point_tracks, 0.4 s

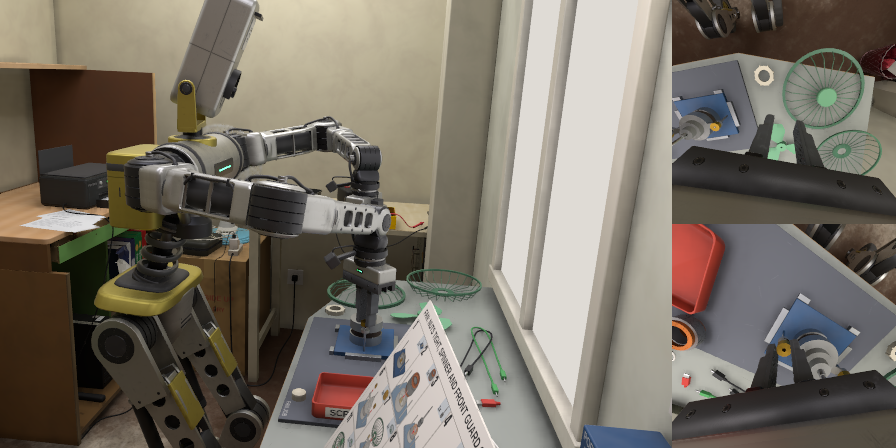R 62 194 1221, -5 97 24, -61 -22 76, 19. L 64 45 1470, -4 97 25, 48 -20 86, 28. Base. Camera 579, 4 -97 -25
0: (368.5, 261.6, 1.192)
1: (371.2, 320.4, 1.207)
2: (358.9, 314.0, 1.236)
10: (363.7, 193.5, 1.441)
11: (365.2, 238.9, 1.491)
12: (356.6, 243.2, 1.450)
base: (0.000, 0.000, 0.000)

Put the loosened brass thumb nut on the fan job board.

0: (368.3, 260.5, 1.191)
1: (371.0, 318.7, 1.209)
2: (359.1, 313.5, 1.232)
10: (363.6, 193.4, 1.441)
11: (365.2, 238.8, 1.491)
12: (356.6, 243.1, 1.450)
